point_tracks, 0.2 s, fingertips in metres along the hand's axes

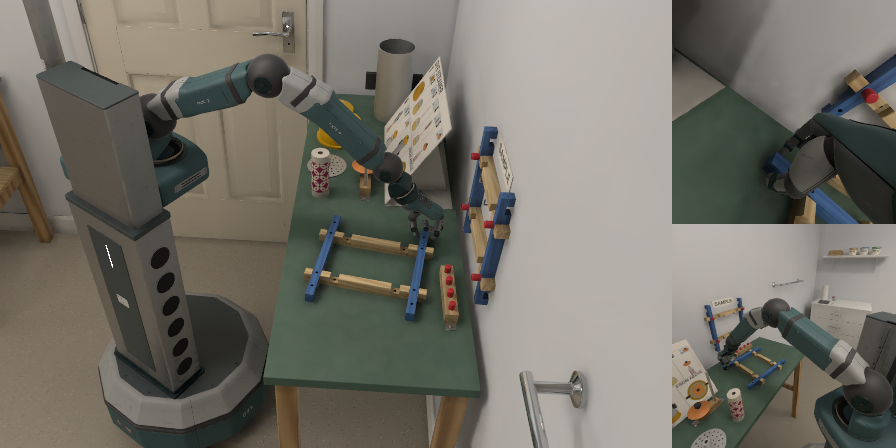R 236 27 1620, -2 75 66, 97 16 -15, 17, tips 15 25 124, 15 70 125, 6 44 70. Base. Camera 1095, 2 -76 -65
0: (429.6, 198.0, 1.540)
1: (417.1, 231.9, 1.622)
2: (431.1, 234.3, 1.617)
3 thumb: (0.015, 0.025, 0.124)
4 index: (0.015, 0.070, 0.125)
5 middle: (0.006, 0.044, 0.070)
base: (0.000, 0.000, 0.000)

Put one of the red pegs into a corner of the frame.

0: (430.5, 191.4, 1.525)
1: (418.0, 226.0, 1.607)
2: (431.7, 228.3, 1.601)
4 index: (0.015, 0.068, 0.125)
5 middle: (0.006, 0.043, 0.074)
